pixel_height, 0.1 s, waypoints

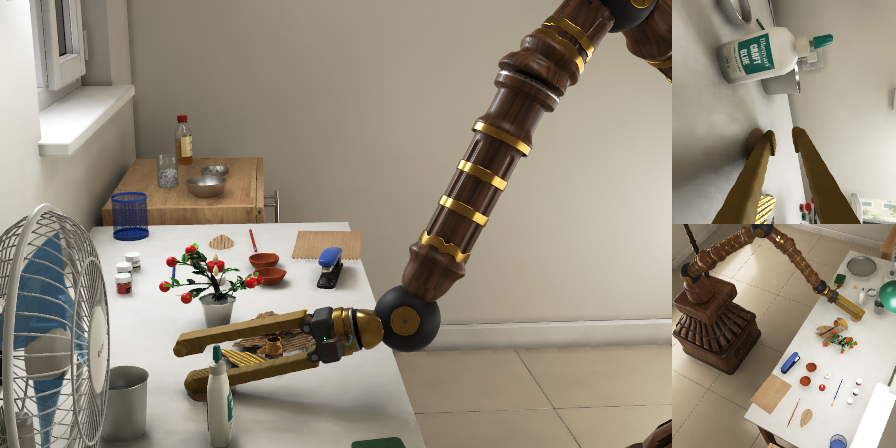R -205 551 1177, -97 25 7, -25 -97 2, 33. Camera 598, 0 28 96, 100 0 0

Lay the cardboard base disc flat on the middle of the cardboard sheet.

R210365044500506499502
